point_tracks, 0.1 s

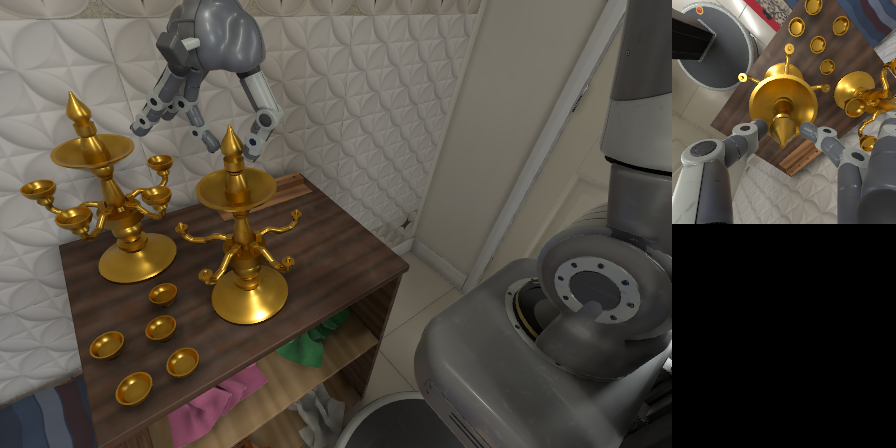R -153 -120 475, -8 77 63, -96 -22 14, 39, tips 0 -32 176, 30 122 159, 0 30 178, -30 123 158. Base. Camera 571, 8 -77 -63
0: (217.7, 49.0, 0.399)
1: (248.5, 144.4, 0.471)
2: (210.9, 136.8, 0.479)
3: (0.000, -0.032, 0.176)
4: (0.030, 0.122, 0.159)
5: (0.000, 0.030, 0.178)
6: (-0.030, 0.123, 0.158)
base: (0.000, 0.000, 0.000)

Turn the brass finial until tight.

0: (218.4, 49.1, 0.400)
1: (251.1, 140.5, 0.481)
2: (208.6, 140.5, 0.470)
3: (0.000, -0.033, 0.176)
4: (0.030, 0.126, 0.156)
5: (0.000, 0.029, 0.178)
6: (-0.030, 0.125, 0.156)
